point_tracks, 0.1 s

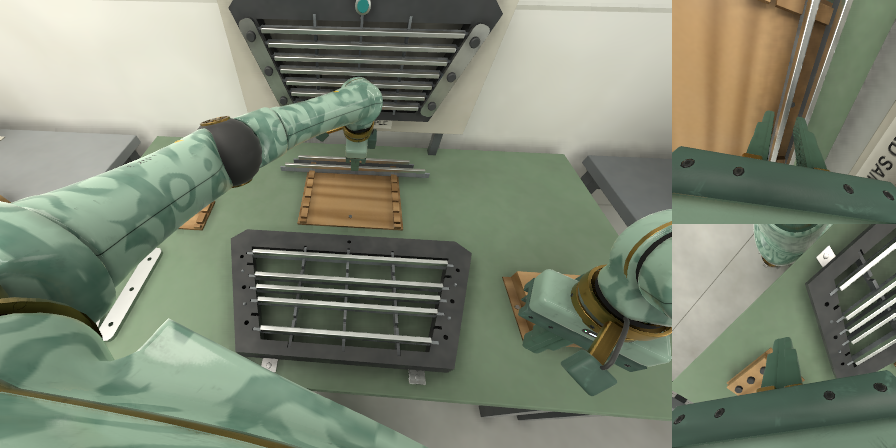R 270 160 373, -1 61 79, -85 -43 32, 0. L 51 -168 735, 2 35 94, 7 -93 35, 25. Base. Head 23 53. Camera 545, 0 -61 -80
0: (603.6, 308.7, 0.277)
1: (542.3, 344.9, 0.370)
2: (526.4, 336.6, 0.376)
10: (356.4, 130.4, 0.623)
11: (354.5, 153.2, 0.743)
12: (353.8, 167.6, 0.728)
base: (0.000, 0.000, 0.000)
head: (0.408, 0.920)

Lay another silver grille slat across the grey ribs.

0: (603.3, 308.7, 0.278)
1: (542.0, 344.9, 0.370)
2: (526.2, 336.5, 0.376)
10: (355.9, 136.9, 0.641)
11: (354.1, 157.1, 0.761)
12: (353.4, 171.4, 0.747)
head: (0.407, 0.919)
